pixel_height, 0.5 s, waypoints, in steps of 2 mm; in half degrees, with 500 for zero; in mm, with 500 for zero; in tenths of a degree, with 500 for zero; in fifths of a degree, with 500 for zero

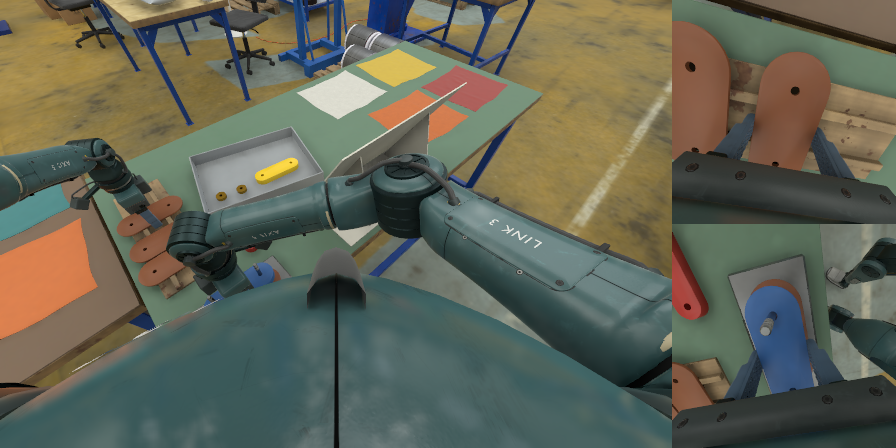R -201 519 195, 0 100 0, 67 0 -74, 56. L -509 560 423, 0 100 1, -67 0 74, 71. Base. Head 0 55. Camera 1420, 0 82 57, 100 0 0

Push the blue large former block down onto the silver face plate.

R243292438500500500497 L150214430500500500490 B500500500 E500500
